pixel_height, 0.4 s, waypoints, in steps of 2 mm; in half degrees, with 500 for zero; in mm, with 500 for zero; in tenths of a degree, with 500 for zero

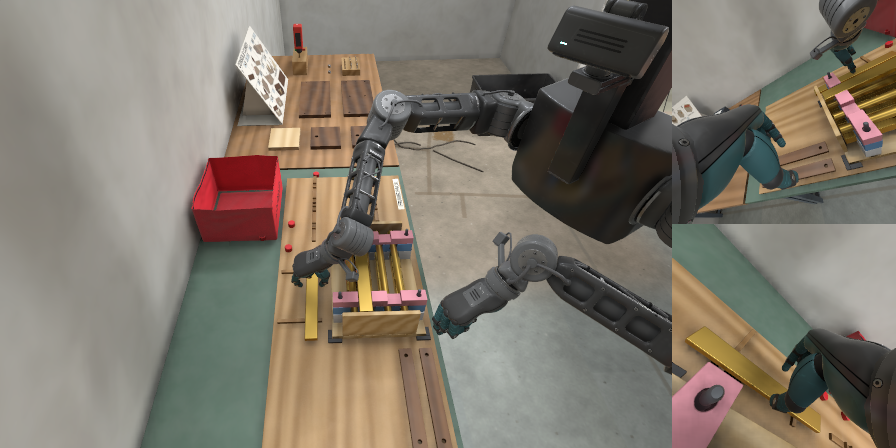R -77 852 639, 0 98 18, -100 0 -2, 25, tips 15 19 124, 15 75 126, 6 43 74, -10 40 66. L 229 731 438, 0 100 0, 96 0 28, 26, tips 15 -18 124, 15 -76 125, 6 -43 74, -10 -40 66. Base. Camera 1698, -1 70 71, 100 1 0

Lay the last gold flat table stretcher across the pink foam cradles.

R311290405500499500499t500500500i500501500m500500500r500500500 L452325483500500500501t499500500i500500500m500500500r500500499 B500500500
